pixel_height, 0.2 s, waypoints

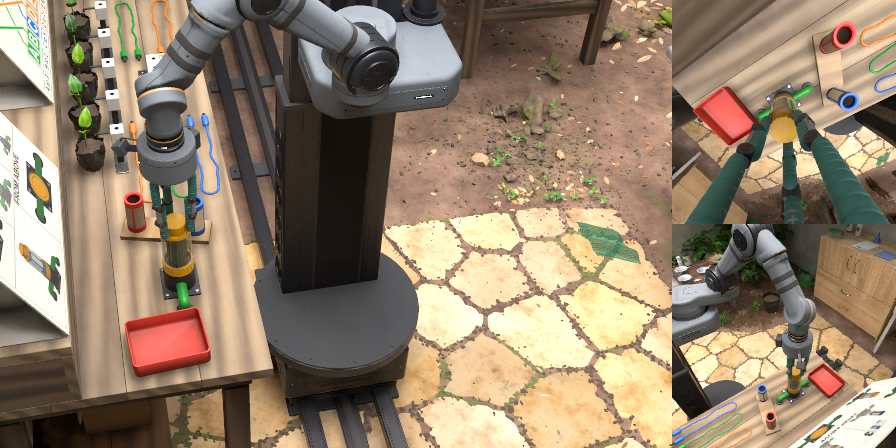R -237 1328 1312, 1 100 0, -43 0 90, 40. Base. Camera 1494, 3 71 71, 100 -5 0

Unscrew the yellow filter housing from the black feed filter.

R174222165500480500491 B500500500
